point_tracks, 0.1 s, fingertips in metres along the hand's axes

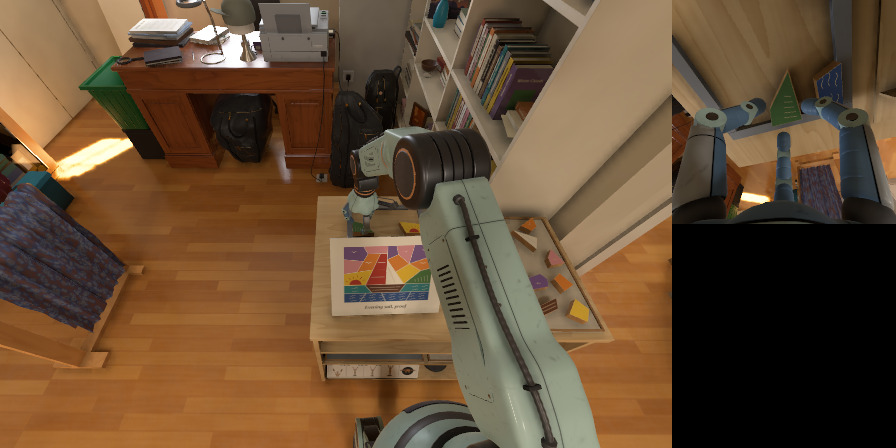R 82 -5 925, 1 60 80, -75 54 -39, 47, tips 0 -32 147, 27 15 147, -28 16 147. Base. Camera 798, 0 -60 -80
0: (362.6, 196.5, 0.829)
1: (367.5, 215.8, 0.938)
2: (352.6, 226.9, 0.912)
3 thumb: (0.000, -0.032, 0.147)
4 index: (0.027, 0.015, 0.147)
5 middle: (-0.028, 0.016, 0.147)
base: (0.000, 0.000, 0.000)

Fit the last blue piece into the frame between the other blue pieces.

0: (371.8, 195.0, 0.821)
1: (377.5, 216.8, 0.925)
2: (359.2, 223.9, 0.909)
3 thumb: (0.000, -0.031, 0.147)
4 index: (0.028, 0.015, 0.147)
5 middle: (-0.027, 0.015, 0.147)
